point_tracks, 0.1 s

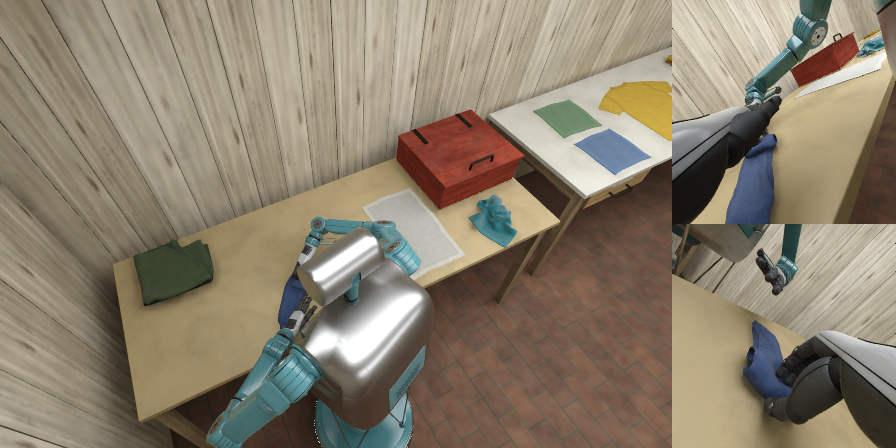R -139 216 1713, -18 84 52, -51 37 -78, 29, tips 15 25 124, 21 70 125, 4 69 125. L -107 374 1557, 36 26 90, -12 97 -23, 29, tips 56 -104 74, 27 -144 96, 4 -153 102. Base. Camera 2299, -4 -62 -78
0: (305.9, 251.6, 1.651)
1: (305.1, 271.8, 1.732)
2: (298.5, 277.3, 1.694)
3: (0.015, 0.025, 0.124)
4: (0.021, 0.070, 0.125)
5: (0.004, 0.069, 0.125)
10: (292.6, 319.7, 1.449)
11: (305.9, 327.9, 1.551)
12: (307.7, 314.6, 1.563)
13: (0.056, -0.104, 0.074)
14: (0.027, -0.144, 0.096)
15: (0.004, -0.153, 0.102)
base: (0.000, 0.000, 0.000)

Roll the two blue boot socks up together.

0: (307.0, 250.8, 1.657)
1: (305.0, 272.1, 1.731)
2: (299.4, 276.4, 1.698)
3: (0.015, 0.029, 0.124)
4: (0.021, 0.066, 0.125)
5: (0.004, 0.064, 0.125)
13: (0.055, -0.104, 0.074)
